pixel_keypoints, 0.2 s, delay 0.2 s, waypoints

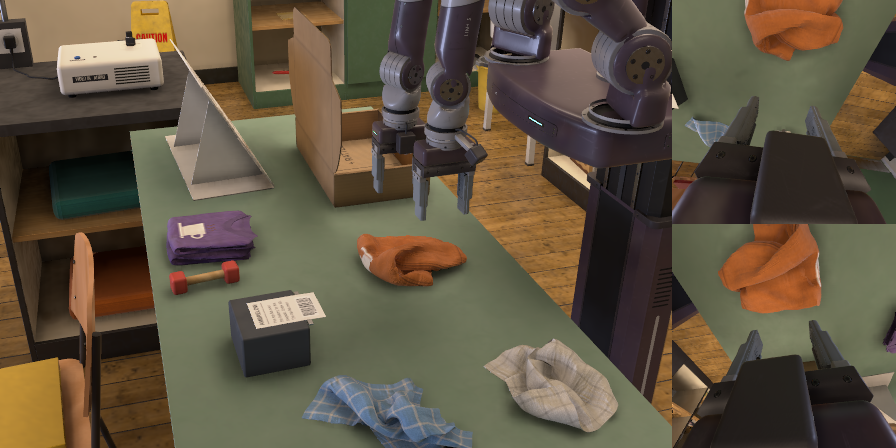R 120 -80 1577, 0 89 47, -97 12 -23, 69. L 183 -28 1408, 2 89 46, 96 -14 24, 69. Base. Camera 815, -1 -89 -47

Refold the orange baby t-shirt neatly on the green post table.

R574325507592408507550416507 L604381513625471512578480513 B500501500
